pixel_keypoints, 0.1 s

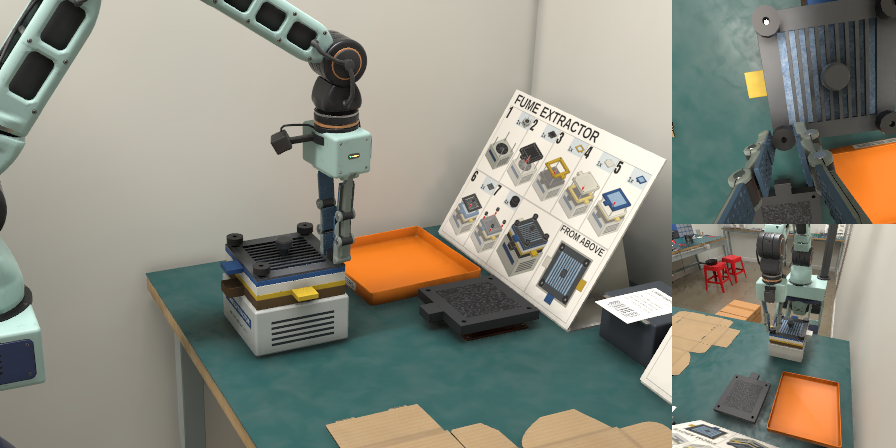R -1 30 1622, -1 92 39, -52 -34 79, 25. Base. Camera 806, 1 -92 -38

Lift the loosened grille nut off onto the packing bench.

R499415501509533505488525495 B500500500
